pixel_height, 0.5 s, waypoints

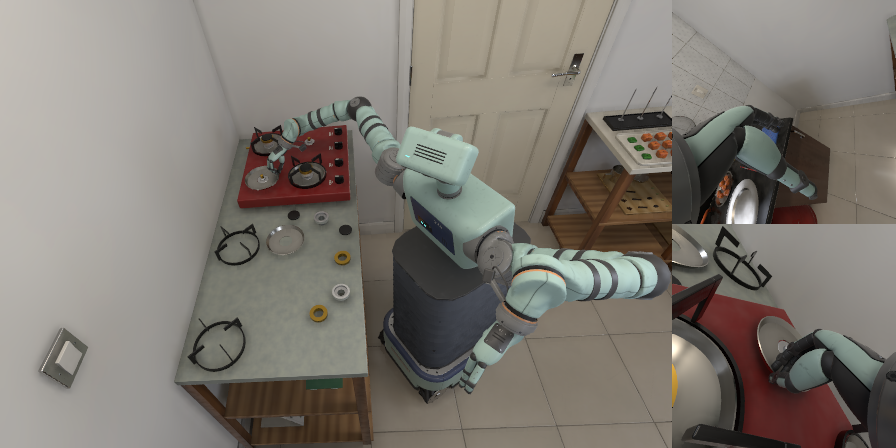R -349 1040 1285, -11 99 -7, -87 -13 -48, 0, tips 14 31 104, 20 45 104, 5 44 103. L 199 733 298, 0 100 0, 70 0 72, 81, tips 13 10 103, 18 -89 104, 3 -90 105. Base. Camera 1118, -7 73 68, 100 9 0

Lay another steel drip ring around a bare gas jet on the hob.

R276171075500500499499t497521491i499494498m500495498 L479364385500500500500 B500500500
